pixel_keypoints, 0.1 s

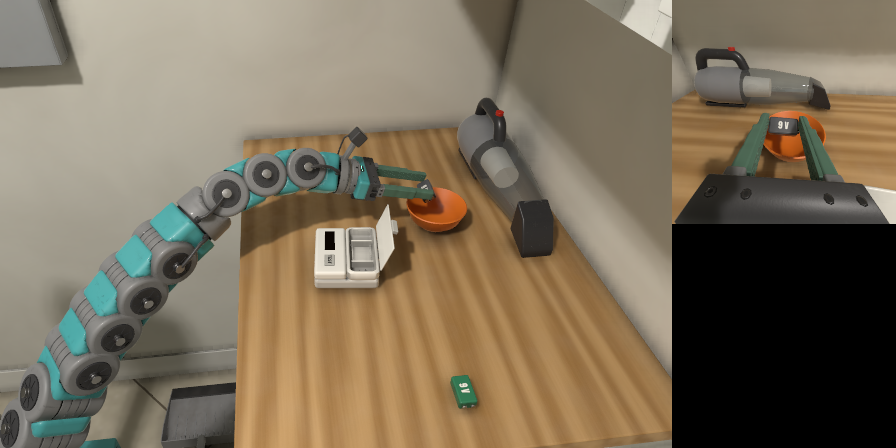R 164 -74 985, 96 9 27, 14 68 -72, 43. Camera 1570, 0 -77 -64

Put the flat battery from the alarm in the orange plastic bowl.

R527432503583430500590457507
